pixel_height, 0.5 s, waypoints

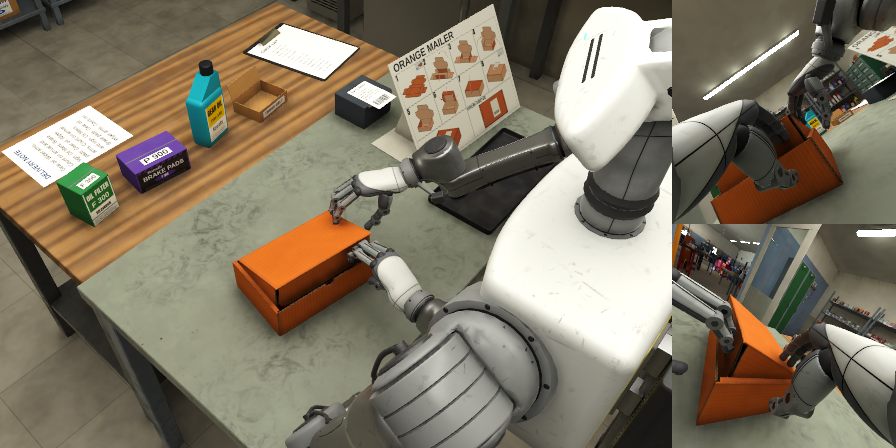R 32 986 935, -42 90 -15, -90 -43 -5, 61, tips 12 13 134, 25 91 135, 6 89 135, -11 89 131. L 61 1000 820, -52 61 60, 40 79 -46, 50, tips 13 -18 134, 25 -84 136, 7 -84 135, -11 -84 131. Base. Camera 1087, 0 73 69, 100 1 0

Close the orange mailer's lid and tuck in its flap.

R353226084516499510493t499500500i500486499m500500500r500500500 L376272108496500497501t500501500i500500500m500500500r500500500 B500500500
